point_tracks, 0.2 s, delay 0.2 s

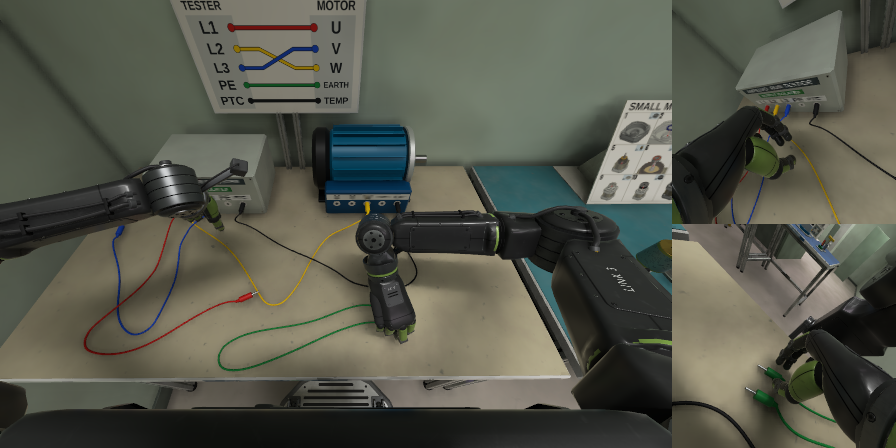R 129 212 538, 7 63 77, 29 73 -62, 21, tips 15 29 124, 24 65 125, 7 65 125, -10 40 66, -22 39 60. L -278 -7 568, 5 58 81, 62 62 -48, 21, tips 15 -28 124, 23 -65 125, 6 -65 126, -10 -41 66, -21 -39 60. Base. Head 0 52. Camera 584, 0 -62 -79
0: (401.4, 297.8, 0.445)
1: (389.5, 310.4, 0.551)
2: (397.7, 328.4, 0.525)
3: (0.015, 0.029, 0.124)
4: (0.024, 0.065, 0.125)
5: (0.007, 0.065, 0.125)
6: (-0.010, 0.040, 0.066)
7: (-0.022, 0.039, 0.060)
10: (187.9, 183.3, 0.470)
11: (219.2, 225.5, 0.558)
12: (212.2, 214.6, 0.578)
13: (0.015, -0.028, 0.124)
14: (0.023, -0.065, 0.125)
15: (0.006, -0.065, 0.126)
16: (-0.010, -0.041, 0.066)
17: (-0.021, -0.039, 0.060)
base: (0.000, 0.000, 0.000)
head: (0.001, 0.901)

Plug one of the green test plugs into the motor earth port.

0: (399.7, 300.7, 0.457)
1: (388.3, 312.4, 0.563)
2: (396.4, 330.1, 0.537)
4: (0.024, 0.065, 0.126)
5: (0.006, 0.065, 0.126)
6: (-0.010, 0.041, 0.065)
7: (-0.021, 0.039, 0.060)
10: (187.8, 183.3, 0.471)
11: (219.1, 225.5, 0.558)
12: (212.2, 214.6, 0.578)
14: (0.023, -0.064, 0.125)
15: (0.006, -0.066, 0.126)
17: (-0.021, -0.039, 0.059)
